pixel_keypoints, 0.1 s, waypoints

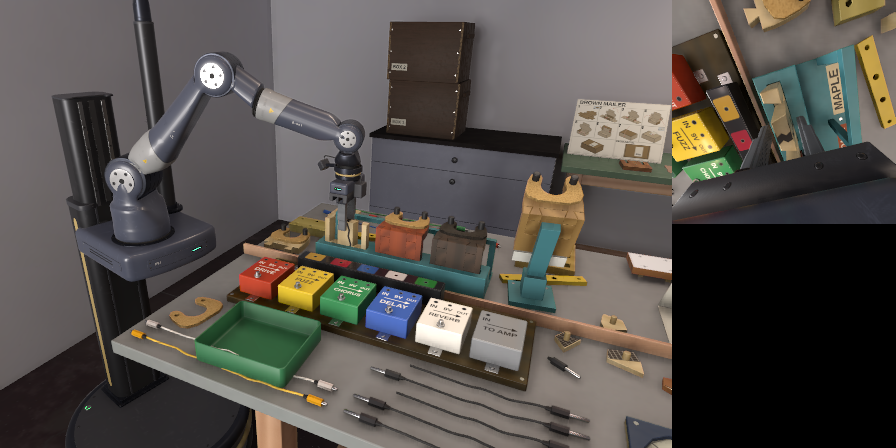R 27 -4 1186, -2 92 39, 44 -34 83, 38. Base. Camera 578, 1 -92 -38

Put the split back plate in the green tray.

R511430500507499510512494490 B500500500
